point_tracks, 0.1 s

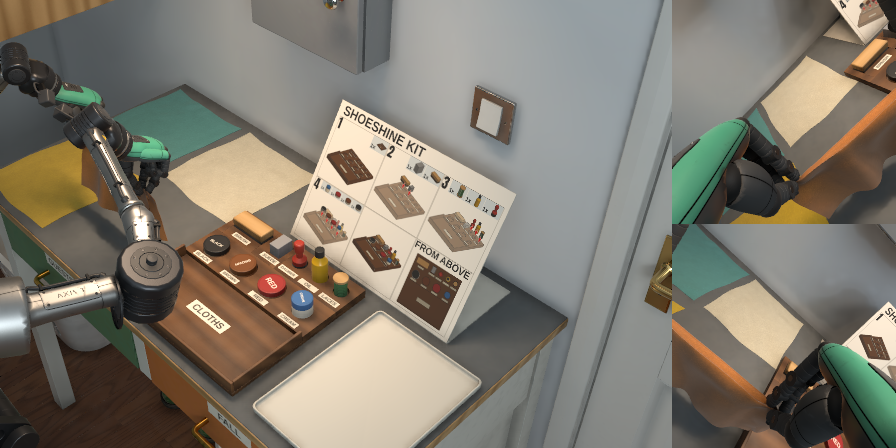R -355 -73 1610, 0 76 65, 63 -50 59, 0, tips 16 30 124, 24 44 123, 6 44 123, -11 43 56, -22 42 51. L -491 -169 1722, -1 77 64, -84 34 -43, 0, tips 15 -36 124, 22 -47 125, 3 -46 123, -10 -43 56, -22 -42 51. Base. Camera 1172, 1 -76 -65
0: (136.3, 131.0, 1.532)
1: (141.7, 186.6, 1.604)
2: (149.8, 181.5, 1.616)
3: (0.016, 0.030, 0.124)
4: (0.024, 0.044, 0.123)
5: (0.006, 0.044, 0.123)
6: (-0.011, 0.043, 0.056)
7: (-0.022, 0.042, 0.051)
10: (79.8, 86.5, 1.645)
11: (85.6, 140.0, 1.717)
12: (95.1, 137.0, 1.726)
13: (0.015, -0.036, 0.124)
14: (0.022, -0.047, 0.125)
15: (0.003, -0.046, 0.123)
16: (-0.010, -0.043, 0.056)
17: (-0.022, -0.042, 0.051)
base: (0.000, 0.000, 0.000)

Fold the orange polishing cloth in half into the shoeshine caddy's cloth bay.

0: (136.4, 131.2, 1.532)
1: (141.7, 186.7, 1.604)
2: (149.8, 181.6, 1.616)
3: (0.017, 0.055, 0.115)
4: (0.020, 0.036, 0.120)
5: (0.005, 0.035, 0.118)
6: (-0.011, 0.042, 0.056)
7: (-0.021, 0.041, 0.051)
10: (79.8, 86.6, 1.645)
11: (85.5, 140.0, 1.718)
12: (95.1, 137.1, 1.726)
13: (0.018, -0.063, 0.113)
14: (0.020, -0.036, 0.120)
15: (0.005, -0.038, 0.119)
16: (-0.011, -0.043, 0.055)
17: (-0.022, -0.042, 0.050)
